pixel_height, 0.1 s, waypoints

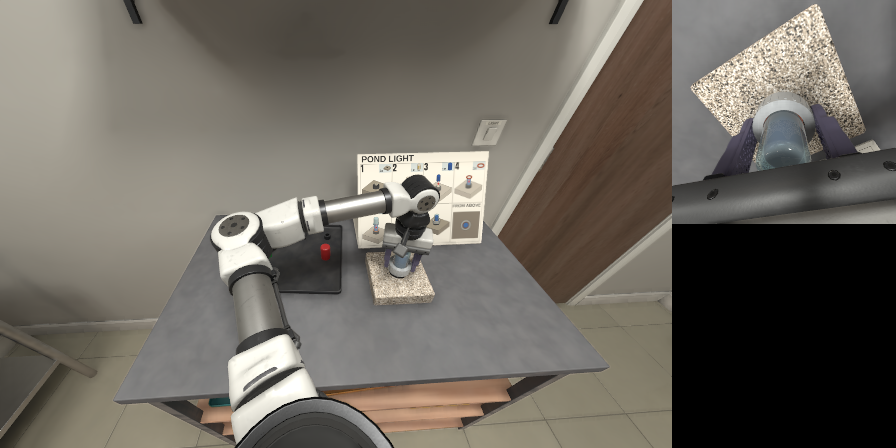R 173 484 406, 0 100 0, -97 0 23, 59. Base. Head -12 40. Camera 557, 0 64 77, 100 0 0

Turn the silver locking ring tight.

R399263074501582500511 B500500500 E501500
